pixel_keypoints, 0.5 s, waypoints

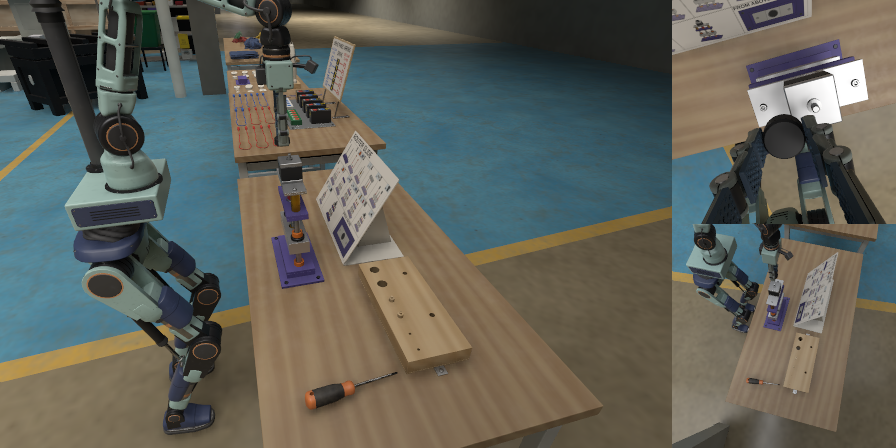R -139 -231 976, -1 84 53, 25 52 -82, 38. Base. Camera 699, 0 -85 -53

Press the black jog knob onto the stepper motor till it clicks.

R449301472451370469454379477 B500499500
